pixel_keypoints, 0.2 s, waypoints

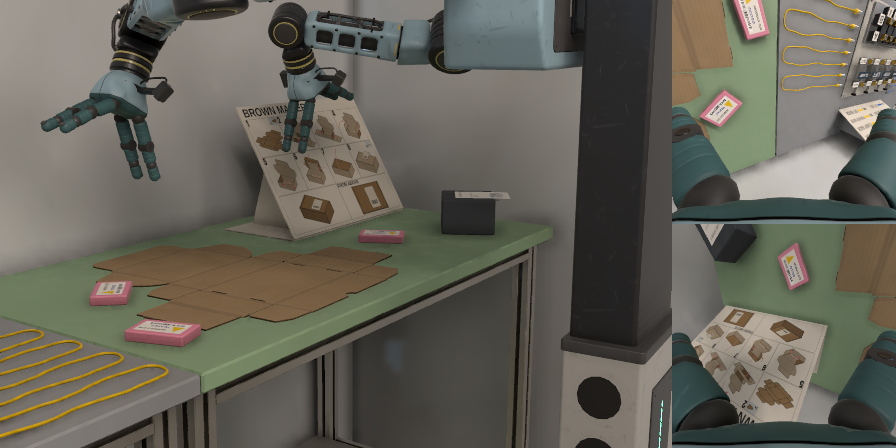R -30 -190 1821, 26 79 56, -49 61 -63, 112, tips 19 -94 113, 19 94 113, -19 94 113, -19 -94 113. L -343 -93 1353, -25 95 -21, -49 -31 -82, 112, tips 19 94 113, 19 -95 113, -19 -95 113, -19 95 113. Base. Camera 417, 0 -98 -20

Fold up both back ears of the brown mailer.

R467285501t500500500i500500500m500500500r500500500 L291305502t500500500i500500500m500500500r500500500 B500500500
